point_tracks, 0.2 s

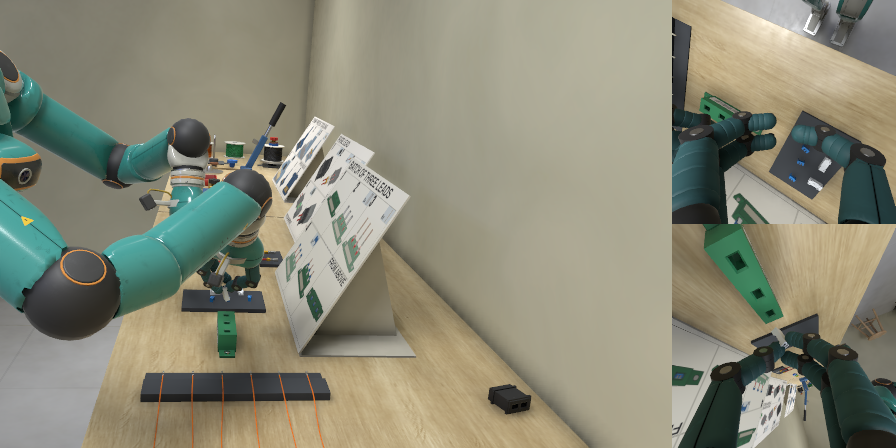R -179 98 1089, -24 58 78, -94 -34 -3, 0, tips 0 -7 145, 12 9 146, -12 3 145. L -263 83 1153, -1 100 -9, -54 6 84, 14, tips 0 16 130, 12 -15 131, -12 -15 130. Base. Camera 435, 9 -97 -22
0: (234.5, 241.3, 0.996)
1: (231.6, 284.5, 1.090)
2: (220.0, 280.4, 1.089)
3: (0.000, -0.007, 0.145)
4: (0.012, 0.009, 0.146)
5: (-0.012, 0.003, 0.145)
10: (186.1, 202.0, 1.163)
11: (180.4, 270.7, 1.168)
12: (187.2, 270.6, 1.139)
13: (0.000, 0.016, 0.130)
14: (0.012, -0.015, 0.131)
15: (-0.012, -0.015, 0.130)
base: (0.000, 0.000, 0.000)

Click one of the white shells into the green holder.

0: (237.0, 249.1, 1.004)
1: (233.3, 294.9, 1.093)
2: (223.2, 288.6, 1.096)
3: (0.000, -0.001, 0.142)
4: (0.012, 0.001, 0.143)
5: (-0.012, 0.003, 0.144)
10: (183.4, 211.1, 1.152)
11: (185.5, 280.0, 1.164)
12: (186.0, 280.8, 1.131)
15: (-0.012, -0.014, 0.130)
